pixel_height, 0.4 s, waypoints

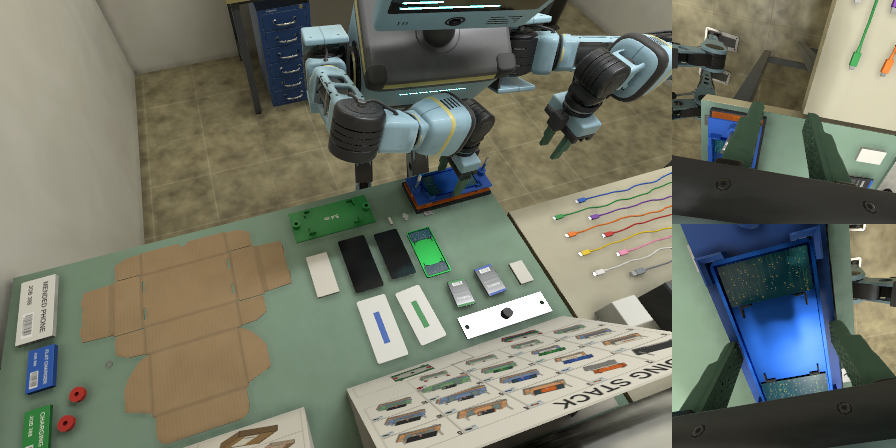R 304 819 646, 0 100 -1, -30 1 95, 79. L 516 695 645, 0 100 0, 28 0 -96, 36. Base. Camera 867, 0 85 52, 100 0 0

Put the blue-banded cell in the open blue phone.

R452173073 B500500500
